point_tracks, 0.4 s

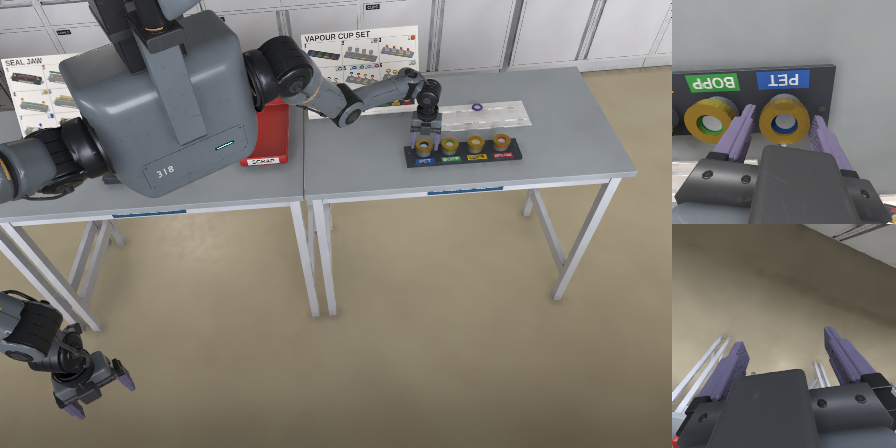R -470 351 1058, 6 64 77, -84 45 -30, 94. L 302 -272 1774, 7 64 77, -98 -11 17, 67. Base. Camera 1265, -6 -64 -77
0: (77.3, 371.3, 0.966)
1: (130.6, 380.9, 1.075)
2: (75.8, 411.4, 1.041)
10: (426.1, 115.3, 1.682)
11: (410.7, 142.3, 1.782)
12: (436.6, 144.3, 1.767)
base: (0.000, 0.000, 0.000)

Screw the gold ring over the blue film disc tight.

0: (77.2, 371.5, 0.965)
1: (130.5, 381.0, 1.074)
2: (75.7, 411.6, 1.041)
10: (426.7, 115.6, 1.681)
11: (414.6, 149.4, 1.758)
12: (433.1, 137.7, 1.789)
